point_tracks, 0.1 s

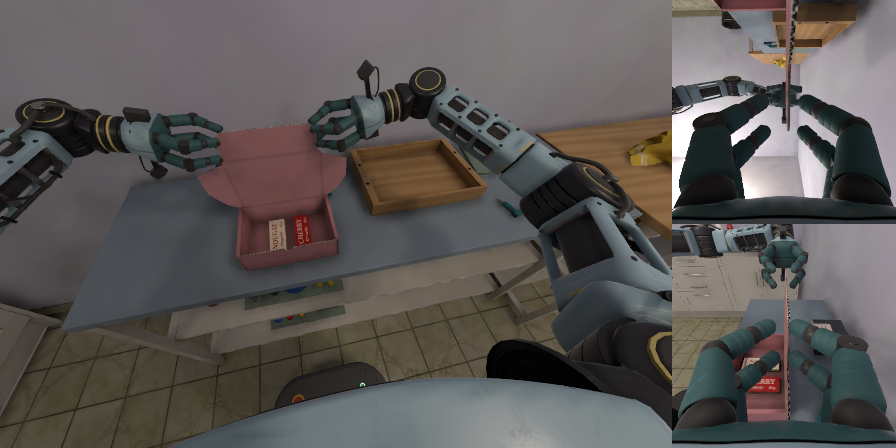R -37 -188 457, -95 30 8, -20 -79 58, 11, tips 18 -15 129, 19 13 128, -19 12 128, -19 -12 128. L -234 -155 432, 95 -1 32, -20 -79 58, 28, tips 19 21 131, 19 -22 131, -19 -22 131, -19 23 131. Base. Camera 512, 0 -61 -79
0: (373.5, 111.0, 0.448)
1: (318.1, 135.3, 0.448)
2: (315.7, 126.9, 0.466)
3: (0.018, -0.015, 0.129)
4: (0.019, 0.013, 0.128)
5: (-0.019, 0.012, 0.128)
6: (-0.019, -0.012, 0.128)
10: (137.1, 135.5, 0.394)
11: (214.9, 135.7, 0.446)
12: (212.0, 150.1, 0.418)
13: (0.019, 0.021, 0.131)
14: (0.019, -0.022, 0.131)
15: (-0.019, -0.022, 0.131)
16: (-0.019, 0.023, 0.131)
base: (0.000, 0.000, 0.000)

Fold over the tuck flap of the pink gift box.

0: (361.8, 115.0, 0.449)
1: (306.7, 139.9, 0.449)
2: (304.5, 130.0, 0.469)
3: (0.018, -0.019, 0.131)
4: (0.019, 0.020, 0.131)
5: (-0.019, 0.019, 0.131)
6: (-0.019, -0.019, 0.131)
10: (153.2, 137.2, 0.401)
11: (227.6, 139.6, 0.448)
12: (226.4, 148.6, 0.430)
13: (0.019, 0.017, 0.130)
14: (0.019, -0.016, 0.129)
15: (-0.019, -0.016, 0.129)
16: (-0.019, 0.017, 0.129)
